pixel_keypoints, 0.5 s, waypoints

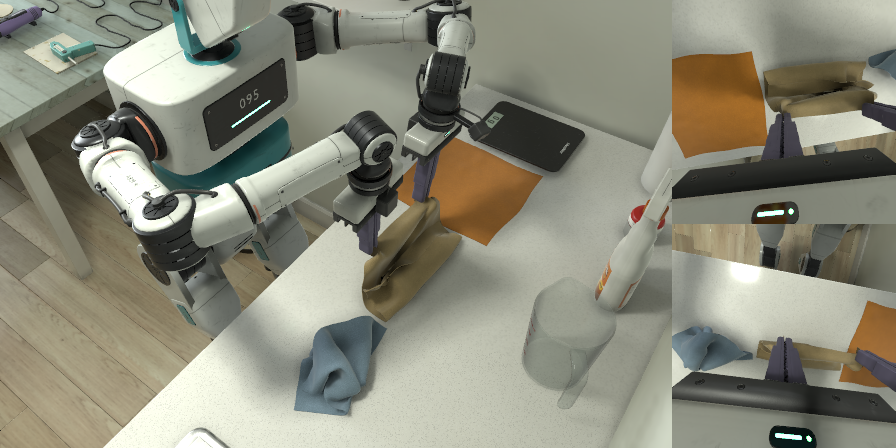R 57 35 1079, 3 61 79, 60 -65 47, 2. L 161 -59 1162, -6 70 71, -61 54 -58, 3. Base. Camera 1837, -3 -68 -74

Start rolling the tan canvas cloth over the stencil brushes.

R564486472553554478559543476 L624395474605471480609463478 B500500500
